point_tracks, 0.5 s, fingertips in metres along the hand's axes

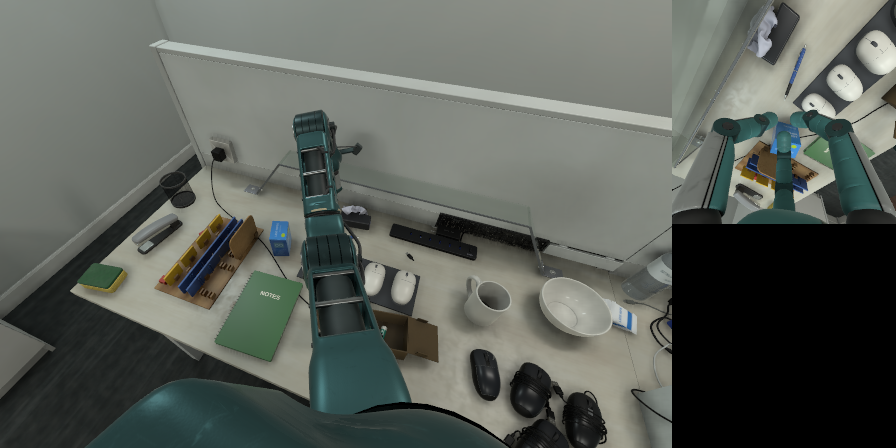R -34 -86 783, 0 66 76, -19 74 -64, 18, tips 0 -18 152, 15 9 153, -15 9 152. Base. Head 41 49. Camera 1471, 0 -65 -76
0: (321.2, 154.7, 0.692)
1: (324.2, 186.9, 0.795)
2: (321.1, 196.3, 0.771)
3 thumb: (0.000, -0.018, 0.152)
4 index: (0.015, 0.009, 0.153)
5 middle: (-0.015, 0.009, 0.152)
base: (0.000, 0.000, 0.000)
head: (0.718, 0.858)

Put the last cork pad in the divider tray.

0: (321.4, 154.8, 0.692)
1: (324.3, 186.9, 0.795)
2: (321.2, 196.3, 0.771)
5 middle: (-0.015, 0.009, 0.153)
base: (0.000, 0.000, 0.246)
